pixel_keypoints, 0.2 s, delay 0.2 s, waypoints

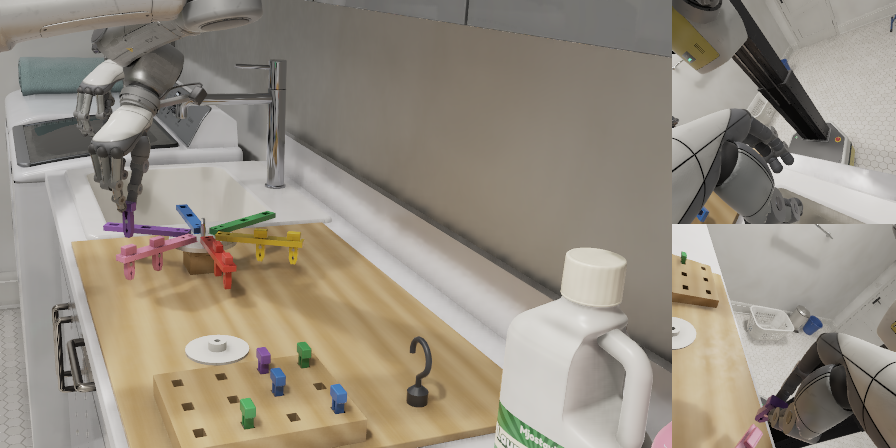R -331 -36 1303, -4 96 29, -41 25 -88, 1, tips 16 38 134, 17 62 135, 7 49 68, -11 46 60. L -517 -207 1791, -4 95 30, 37 -26 89, 38, tips 14 -23 134, 26 -77 136, 7 -77 136, -11 -43 71. Base. Camera 541, 4 -95 -30

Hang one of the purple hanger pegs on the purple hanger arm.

R275323580280425577275429580t501510497i502490497m500500500r500500500 L259272500271353502252359498t500500500i500500500m500501500r500500500 B500500500
